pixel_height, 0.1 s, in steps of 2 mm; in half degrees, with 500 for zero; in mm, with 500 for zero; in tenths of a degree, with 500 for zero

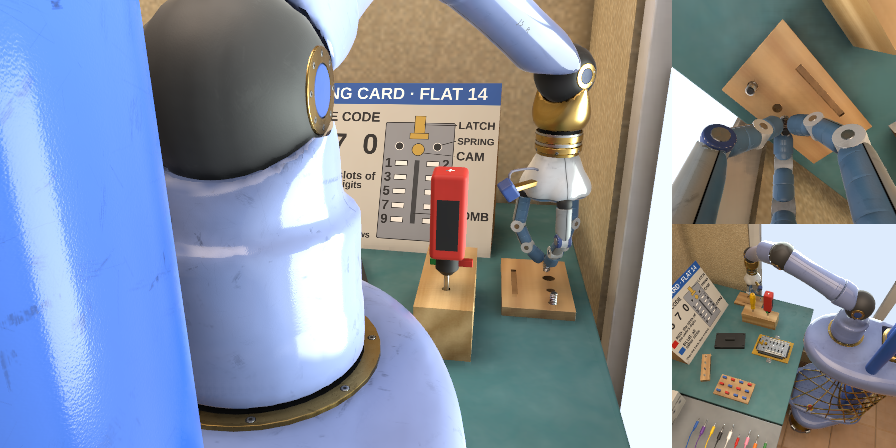R 285 369 805, 0 100 0, -4 0 100, 5, tips 0 -10 146, 10 6 146, -8 4 146. Base. Camera 1197, -1 36 93, 100 4 0

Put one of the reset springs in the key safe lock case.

R530223434500496501495t500509495i488493493m512493492 B500500500
